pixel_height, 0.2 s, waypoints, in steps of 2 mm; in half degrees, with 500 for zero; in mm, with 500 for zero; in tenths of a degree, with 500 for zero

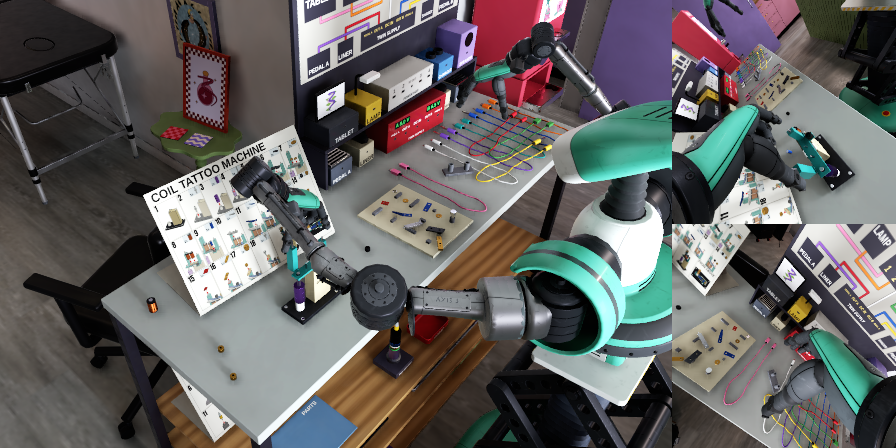R 363 752 1330, 0 100 -1, -85 0 53, 96, tips 15 -12 123, 21 106 124, 4 106 125, -13 107 122, -28 104 102. L -64 855 970, 2 100 0, -78 1 -63, 68, tips 15 9 124, 15 -103 125, 7 -43 74, -10 -41 66, -22 -39 59. Base. Camera 1950, 0 65 76, 100 0 0

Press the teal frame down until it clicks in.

R482108599 L305230555500500500501t500501499i500500500m500500500r500500500l500500499 B500500500
